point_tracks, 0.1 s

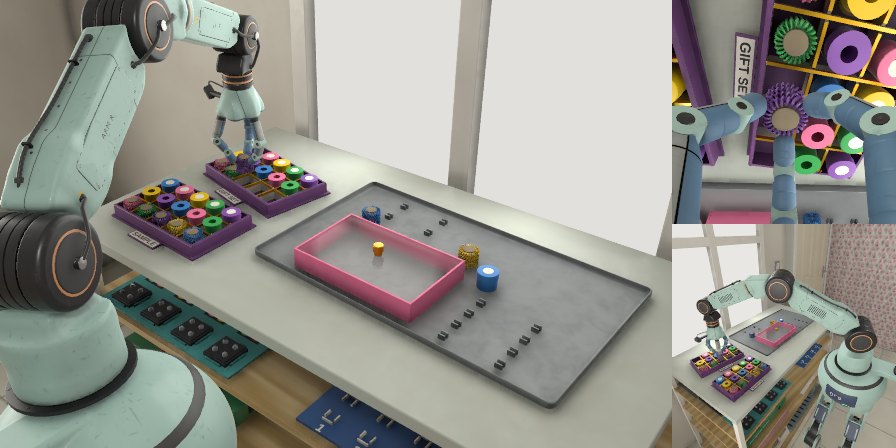R -191 -143 1505, 0 86 52, 94 -18 29, 33, tips 0 -23 147, 21 13 147, -21 12 146. Base. Camera 737, -2 -86 -52
0: (238.3, 98.5, 1.443)
1: (230.0, 155.4, 1.497)
2: (254.9, 151.5, 1.512)
3: (0.000, -0.023, 0.147)
4: (0.021, 0.013, 0.147)
5: (-0.021, 0.012, 0.146)
base: (0.000, 0.000, 0.000)

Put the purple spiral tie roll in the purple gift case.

0: (238.5, 100.4, 1.445)
1: (233.8, 156.6, 1.502)
2: (251.5, 153.8, 1.512)
3: (0.000, -0.019, 0.145)
4: (0.017, 0.009, 0.144)
5: (-0.017, 0.010, 0.144)
